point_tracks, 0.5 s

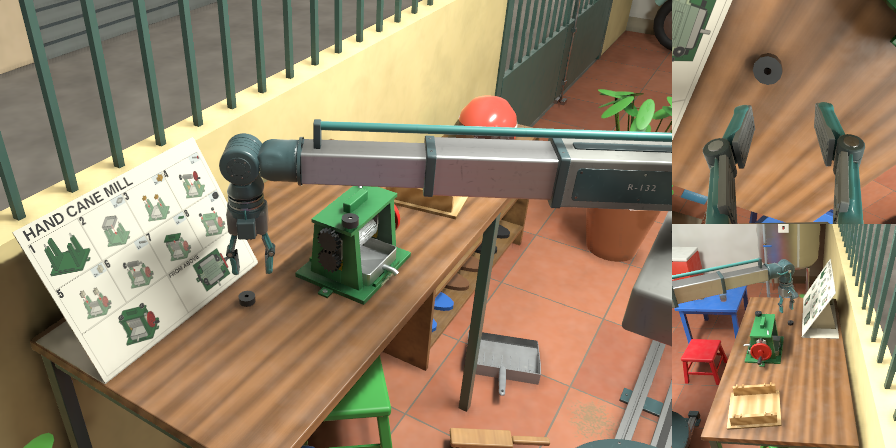R -160 79 1294, 1 84 55, 100 -3 3, 50. Camera 883, 0 -84 -55
0: (246.3, 211.0, 1.228)
1: (232.8, 264.8, 1.293)
2: (269.8, 263.7, 1.295)

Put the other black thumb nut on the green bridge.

0: (239.4, 227.9, 1.243)
1: (226.0, 281.6, 1.304)
2: (262.5, 277.6, 1.314)
